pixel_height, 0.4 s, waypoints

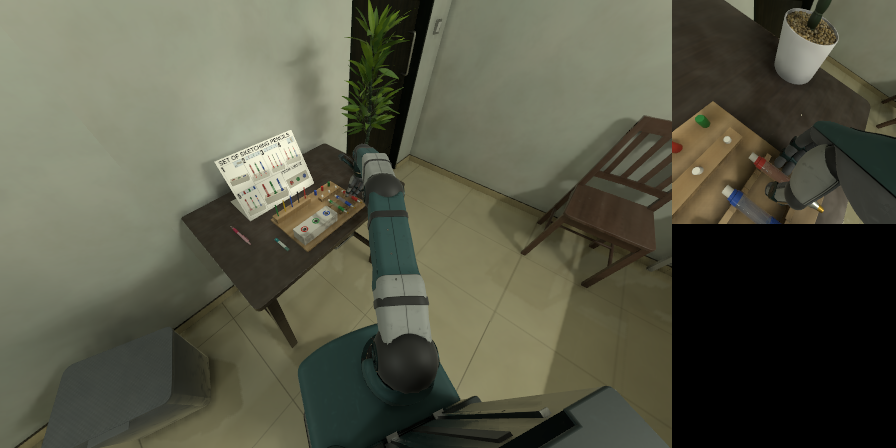R 65 693 794, -45 86 -23, 59 48 65, 21, tips 15 28 124, 21 65 126, 4 65 125. Base. Camera 728, 0 75 66, 100 0 0

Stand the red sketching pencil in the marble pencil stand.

R349193035500500500479t500506500i500489499m500492500 B500500500
